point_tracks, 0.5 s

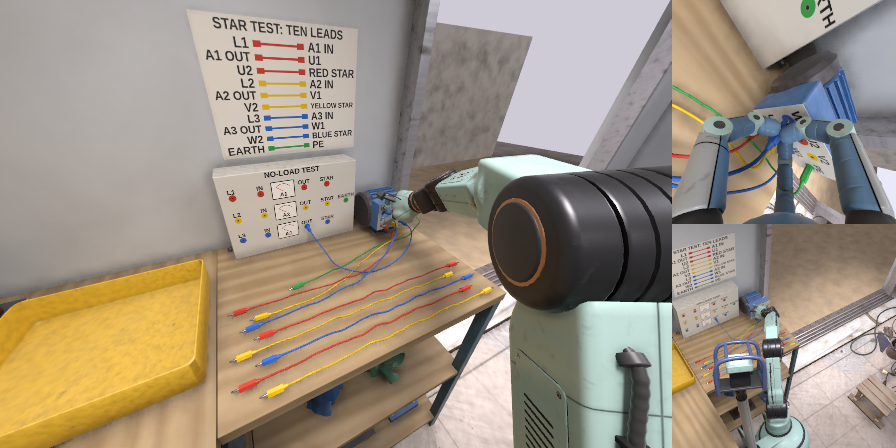R 165 -33 733, -33 16 93, 66 -67 35, 4, tips 0 -13 133, 3 2 127, -12 8 133. Base. Head -24 30. Camera 1307, 0 -86 -51
0: (408.6, 204.2, 0.621)
1: (383.2, 215.5, 0.728)
2: (387.5, 210.7, 0.737)
3: (0.000, -0.013, 0.133)
4: (0.003, 0.002, 0.127)
5: (-0.012, 0.008, 0.133)
base: (0.000, 0.000, 0.000)
head: (-0.420, 0.532)

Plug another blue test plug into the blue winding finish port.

0: (409.2, 204.4, 0.619)
1: (383.3, 216.1, 0.725)
2: (388.4, 210.4, 0.735)
3: (0.000, -0.016, 0.133)
4: (0.005, 0.004, 0.128)
5: (-0.015, 0.010, 0.133)
head: (-0.419, 0.532)
